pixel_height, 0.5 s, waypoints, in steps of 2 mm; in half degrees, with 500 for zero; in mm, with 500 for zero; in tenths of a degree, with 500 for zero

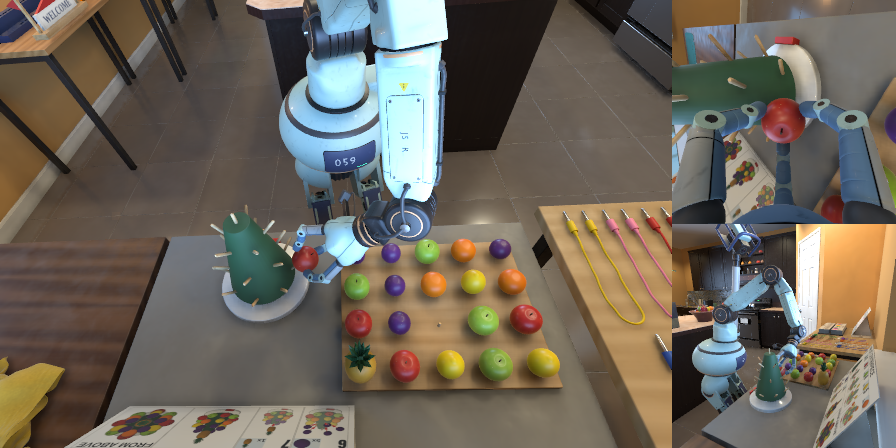R -96 570 350, -74 66 10, 61 73 -31, 46, tips 0 -30 146, 25 13 146, -30 16 146. Base. Camera 1426, -6 80 60, 100 7 0

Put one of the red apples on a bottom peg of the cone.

R304258423500500500485t500514495i482492493m520487491 B500500500
